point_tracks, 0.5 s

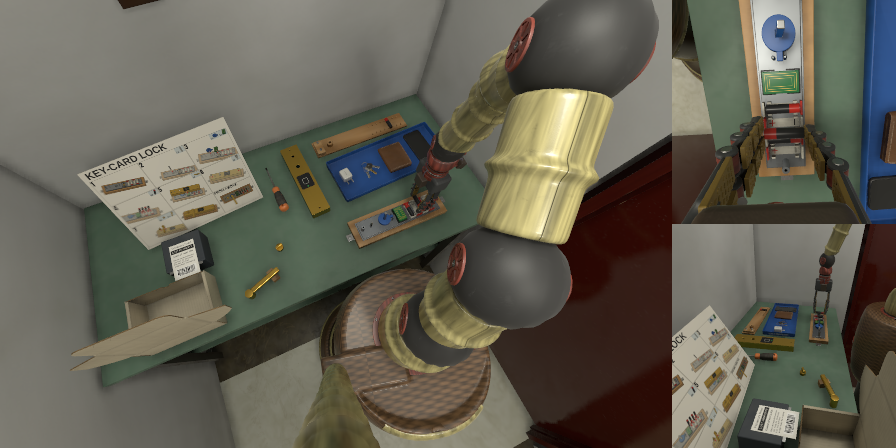R 271 -80 947, 0 39 92, -39 -85 36, 49. Base. Camera 938, -1 -39 -92
0: (428.9, 179.0, 0.836)
1: (423.3, 207.2, 0.935)
2: (413.1, 190.0, 0.959)
base: (0.000, 0.000, 0.000)

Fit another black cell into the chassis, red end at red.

0: (428.2, 181.0, 0.844)
1: (422.6, 208.3, 0.943)
2: (412.6, 192.2, 0.967)
